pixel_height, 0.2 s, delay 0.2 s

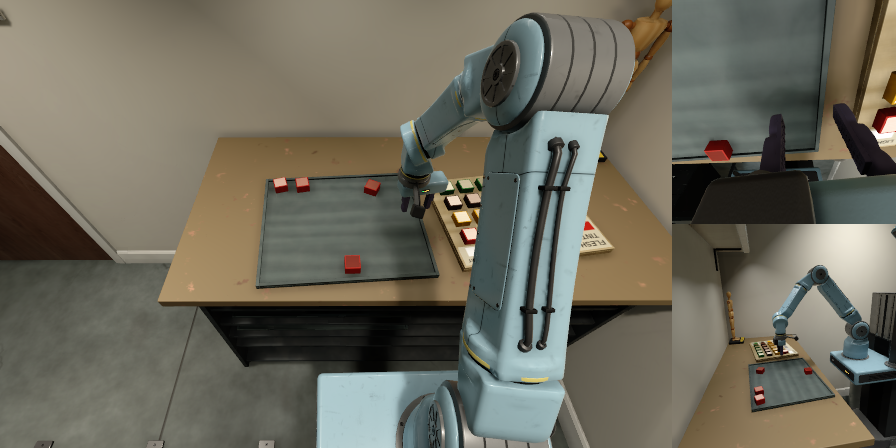R 171 578 525, 1 100 0, 98 -1 18, 46. Base. Camera 663, 0 78 63, 100 0 0

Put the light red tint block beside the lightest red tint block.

R365194085500497500500 B500500500
